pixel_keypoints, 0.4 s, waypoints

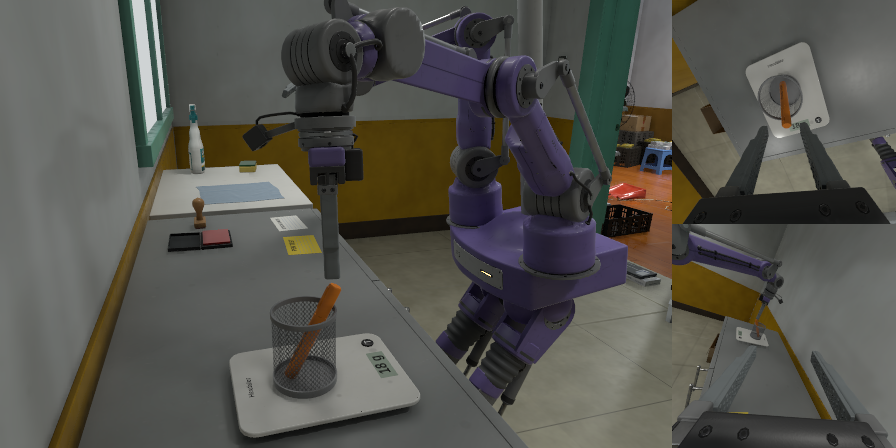R -70 -277 1114, -13 41 -90, -93 -37 -4, 80. L -5 46 597, 4 98 19, -2 -19 98, 46. Camera 1246, 0 -95 -30

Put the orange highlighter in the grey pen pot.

L546330470527478472530492469
